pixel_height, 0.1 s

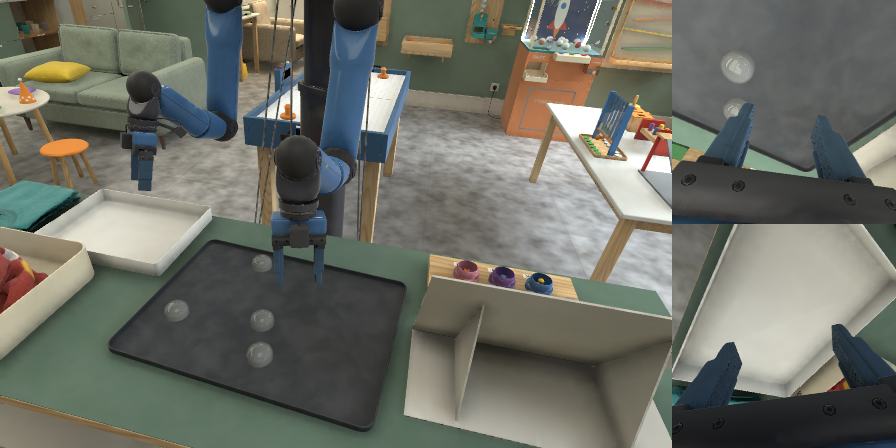R -465 491 918, -12 95 -29, 54 -18 -82, 94. L -47 505 591, 2 98 -21, 99 1 12, 60. Base. Camera 625, 2 55 84, 100 -4 0

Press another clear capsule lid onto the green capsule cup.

R140179134 L274283103502500500500 B500500500
